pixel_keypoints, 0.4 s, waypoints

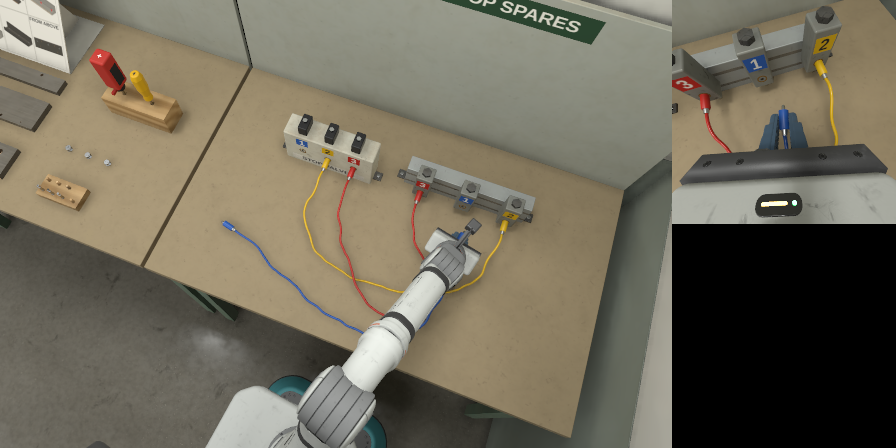R 292 37 1227, 37 -24 90, 83 52 -20, 13. Camera 1250, 0 -36 -93

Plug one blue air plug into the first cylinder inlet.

R614533525612505524620509527
